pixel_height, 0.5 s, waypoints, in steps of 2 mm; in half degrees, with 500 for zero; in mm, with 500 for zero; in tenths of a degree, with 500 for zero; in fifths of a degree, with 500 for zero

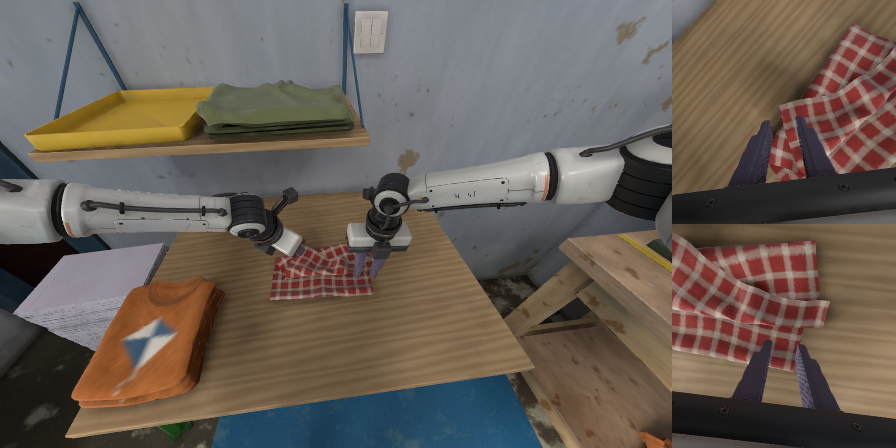R 76 489 341, -10 99 6, 99 9 11, 33. L -117 475 413, 14 87 48, 86 14 -50, 33. Base. Head -6 43. Camera 1378, 0 68 73, 100 0 0

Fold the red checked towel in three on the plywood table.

R364271445499500501503 L296244450501477488500 B500500500
